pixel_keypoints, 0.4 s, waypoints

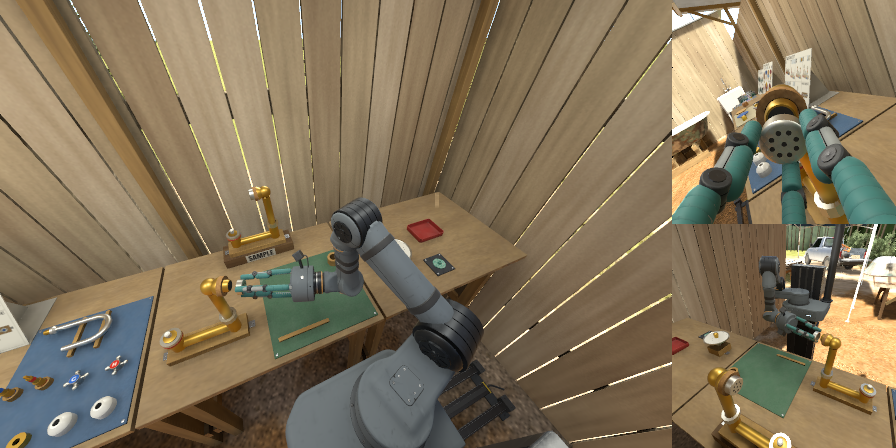R -261 178 637, -100 4 -6, -7 -84 54, 40. Base. Camera 812, 0 -75 -66

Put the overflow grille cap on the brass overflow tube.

R447587492402604499406578490 B500500500
